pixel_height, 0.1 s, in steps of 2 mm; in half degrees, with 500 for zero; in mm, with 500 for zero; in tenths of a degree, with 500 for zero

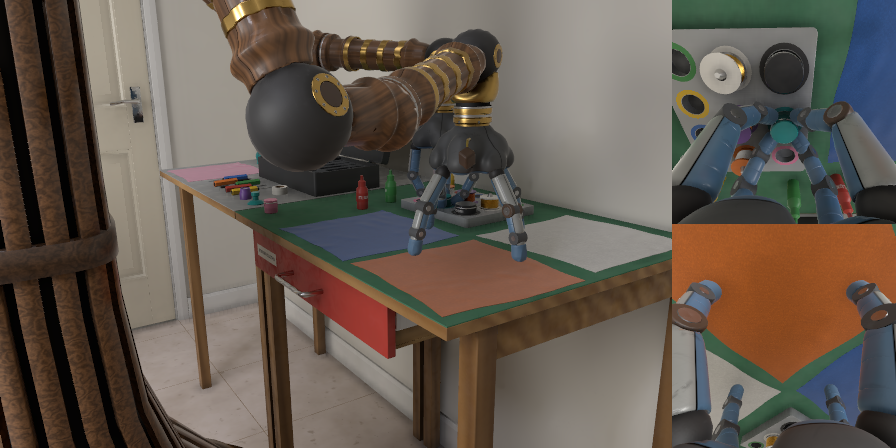R 211 275 936, 0 100 0, -49 0 87, 195, tips 0 -110 179, 109 0 179, 0 109 179, -109 0 179. L 217 276 1218, 0 100 0, -28 0 -96, 30, tips 0 25 178, 24 0 179, 0 -25 178, -25 1 178. Base. Camera 1134, -1 26 97, 100 3 0

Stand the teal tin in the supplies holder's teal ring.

R468233429500500500500 L442197428500500500486t500499499i498500499m500502499r503500499 B500500500
